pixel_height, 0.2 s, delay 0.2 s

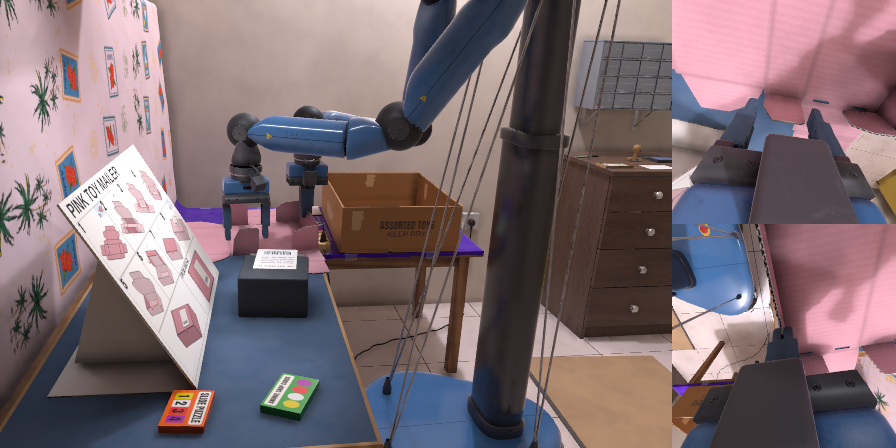R -61 403 1357, -1 100 0, -96 -1 -26, 3. L -183 403 1183, 0 100 0, 96 0 26, 70. Base. Camera 467, 1 30 95, 100 -3 0

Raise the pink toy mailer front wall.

R305217047500499500497 L250240043500500500500 B500500500
